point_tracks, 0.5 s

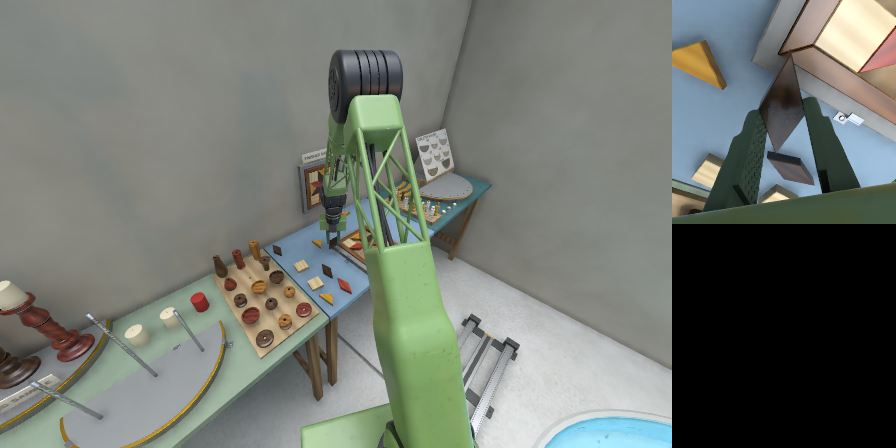R -12 85 1016, 0 81 59, 100 3 -4, 33. Base. Head -12 36. Camera 721, 0 -81 -58
0: (332.2, 220.2, 0.945)
1: (326.6, 241.7, 1.017)
2: (338.3, 242.0, 1.014)
base: (0.000, 0.000, 0.000)
head: (-0.213, 0.622)

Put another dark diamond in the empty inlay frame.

0: (357.8, 222.7, 0.941)
1: (351.4, 244.1, 1.012)
2: (361.1, 244.4, 1.010)
head: (-0.210, 0.622)
